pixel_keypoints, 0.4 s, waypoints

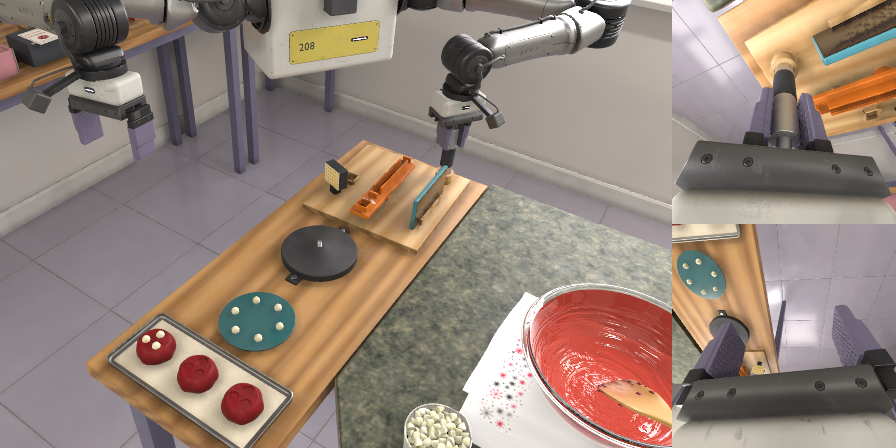R -326 -125 866, -1 83 56, -89 -26 37, 94. L 235 -173 1194, -5 77 64, -92 21 -32, 24. Camera 724, 4 -77 -63

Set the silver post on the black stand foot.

R264255500311386500254362500 L624262470610348474618346468
